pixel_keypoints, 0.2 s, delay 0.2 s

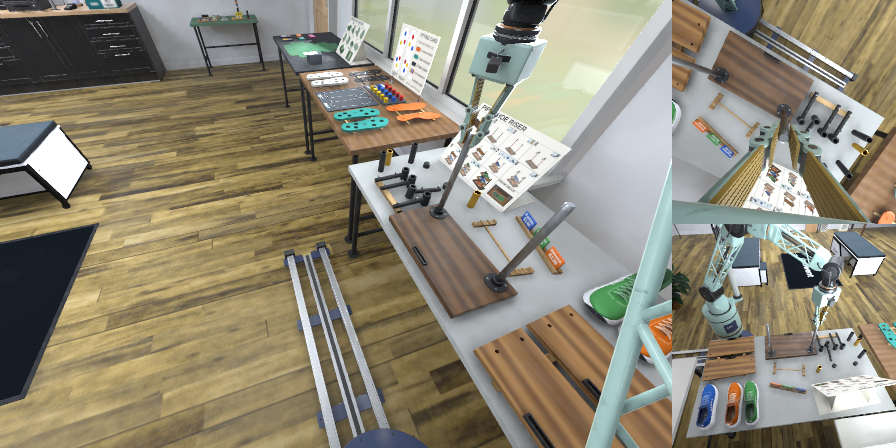R 402 -260 741, 0 67 74, -63 -57 52, 20. Base. Head 37 48. Camera 731, 0 -67 -74

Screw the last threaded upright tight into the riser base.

R651305500634372505632366495 B500500500 E500500
